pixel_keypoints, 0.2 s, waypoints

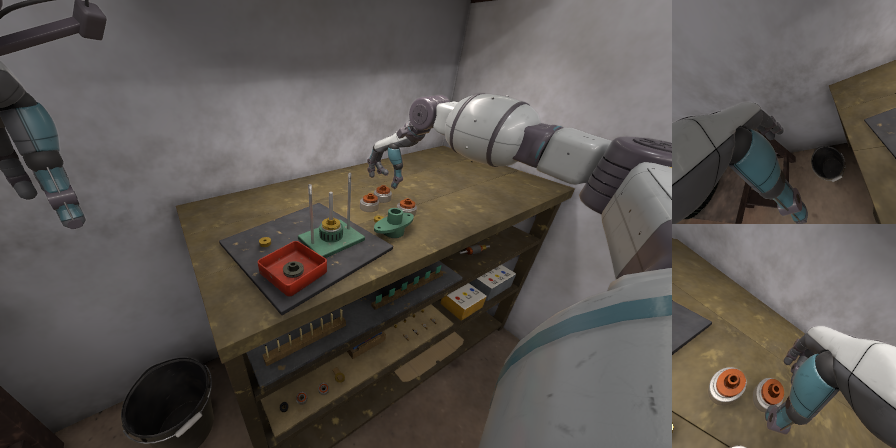R 160 -152 947, -1 84 54, -59 -45 67, 60, tips 25 10 152, 26 113 154, 8 69 134. L -361 -34 368, 0 85 53, 79 33 -52, 119, tips 22 14 152, 30 -130 154, 6 -130 154. Camera 449, 0 -85 -53

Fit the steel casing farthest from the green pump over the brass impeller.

R551375500562441479533420519t497477500i506514500m502554521 L160307500
